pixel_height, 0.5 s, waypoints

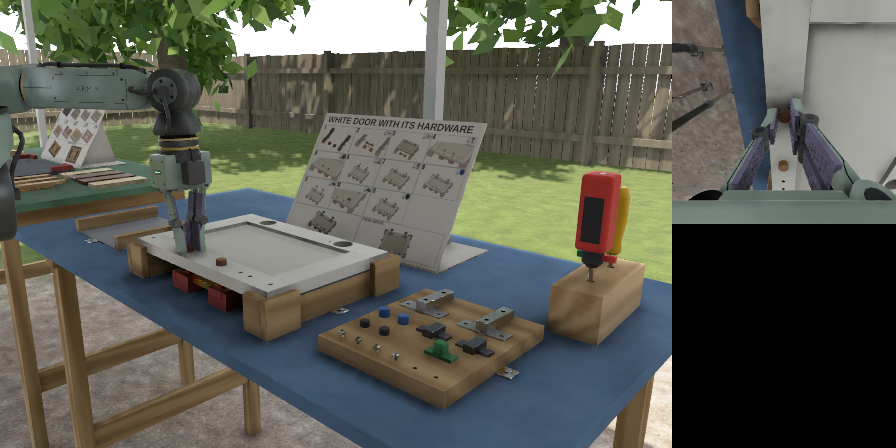R -249 274 927, 3 100 -3, 70 0 71, 15. Base. Camera 360, 0 26 97, 100 0 0

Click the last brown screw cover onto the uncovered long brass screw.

R187239087499500500513 B500500500
